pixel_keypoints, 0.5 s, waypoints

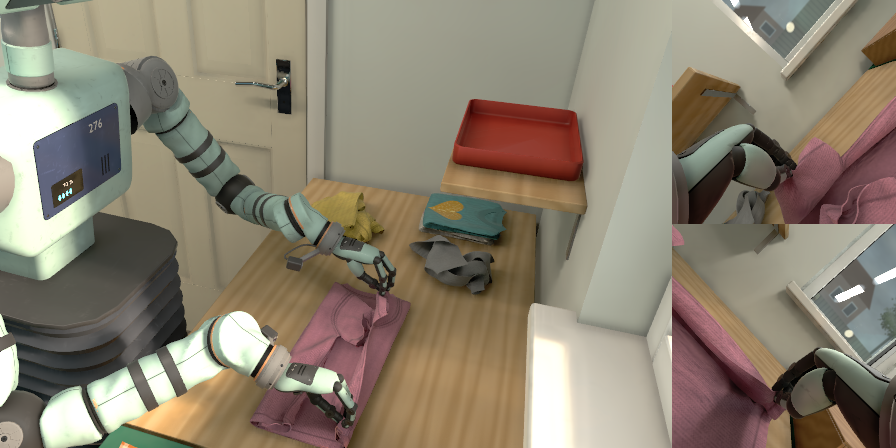R 8 286 832, 42 84 34, 85 -24 -46, 0, tips 10 38 102, 17 45 104, 4 47 105. L 81 120 1025, 42 84 35, -86 24 46, 0, tips 9 -41 102, 17 -42 104, 2 -48 106. Base. Camera 723, 2 -85 -52

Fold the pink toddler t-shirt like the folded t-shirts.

R449701521490791510500787509t507521488i499483491m501491496 L487529530518607521527602520t507479489i499516491m502511494 B500500500
